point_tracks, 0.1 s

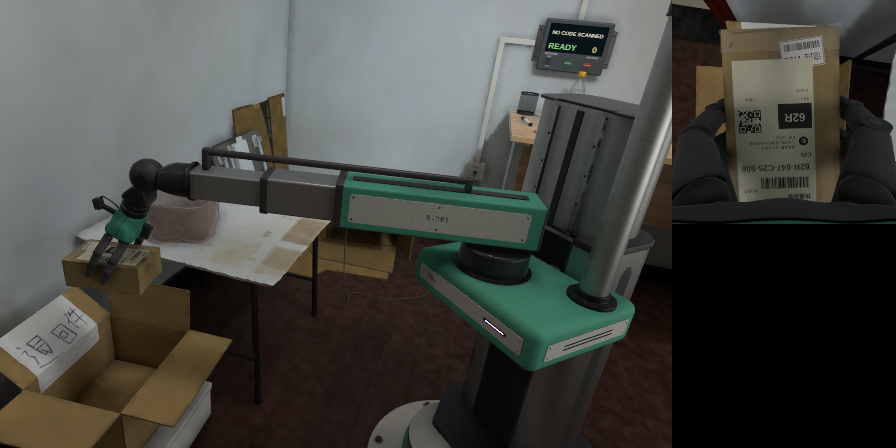R -520 87 1142, -48 77 41, 13 -40 91, 107, tips 18 -64 148, 18 59 148, -18 59 148, -18 -64 147. Camera 1143, 8 -91 -41
0: (128.3, 220.5, 1.092)
1: (96.8, 273.6, 1.085)
2: (126.5, 248.0, 1.199)
3: (0.018, -0.064, 0.148)
4: (0.018, 0.059, 0.148)
5: (-0.018, 0.059, 0.148)
6: (-0.018, -0.064, 0.147)

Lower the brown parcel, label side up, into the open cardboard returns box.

0: (115.0, 222.2, 1.079)
1: (84.1, 273.5, 1.080)
2: (114.5, 251.3, 1.181)
3: (0.018, -0.056, 0.150)
4: (0.018, 0.043, 0.149)
5: (-0.018, 0.044, 0.149)
6: (-0.018, -0.054, 0.150)
